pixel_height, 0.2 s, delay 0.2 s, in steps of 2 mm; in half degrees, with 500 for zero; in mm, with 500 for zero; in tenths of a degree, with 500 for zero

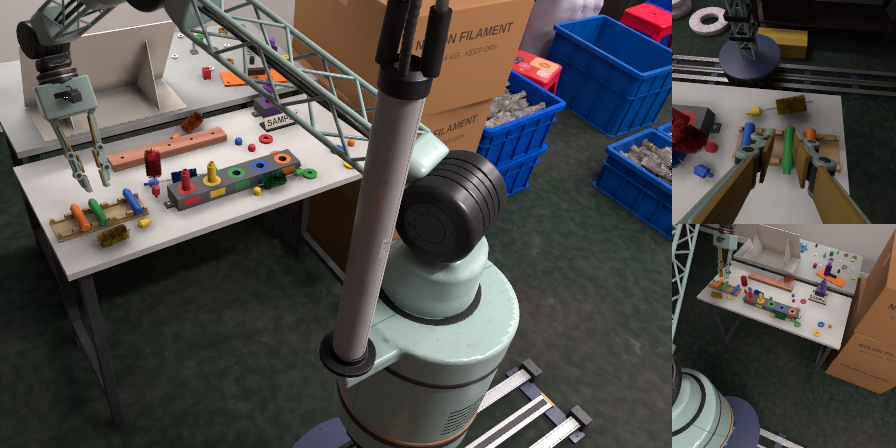R -479 984 1186, 32 86 -39, -83 6 -55, 30. Base. Camera 1858, 8 67 74, 99 -11 0

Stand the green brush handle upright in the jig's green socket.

R090185426487498499500 B500500500
